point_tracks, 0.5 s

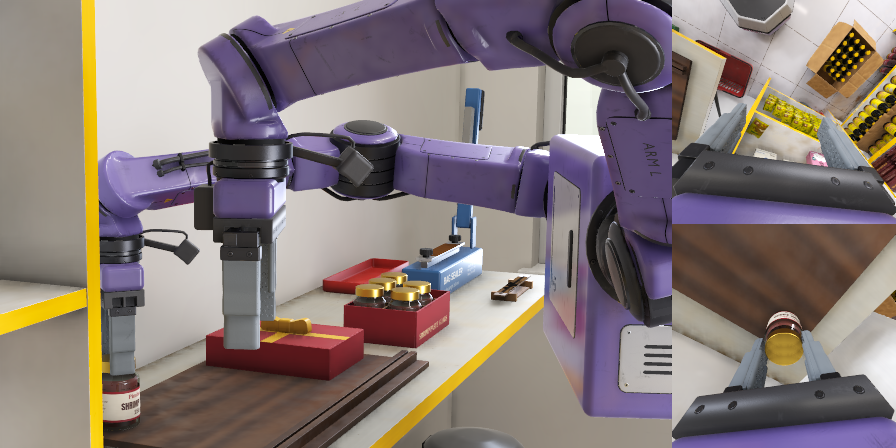R -268 165 1371, -1 99 14, 39 13 -91, 46. L -72 81 955, -1 99 14, -7 14 -99, 94. Base. Camera 1290, 1 -99 -14
0: (114.6, 261.1, 1.354)
1: (110.7, 351.2, 1.401)
2: (122.1, 364.4, 1.341)
10: (250.0, 178.3, 0.938)
11: (240.0, 334.3, 0.898)
12: (259.0, 304.4, 1.011)
base: (0.000, 0.000, 0.000)

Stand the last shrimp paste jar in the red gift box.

0: (114.0, 227.2, 1.349)
1: (110.9, 319.6, 1.392)
2: (120.6, 329.6, 1.341)
10: (250.4, 178.1, 0.938)
11: (240.3, 334.2, 0.898)
12: (259.2, 304.2, 1.011)
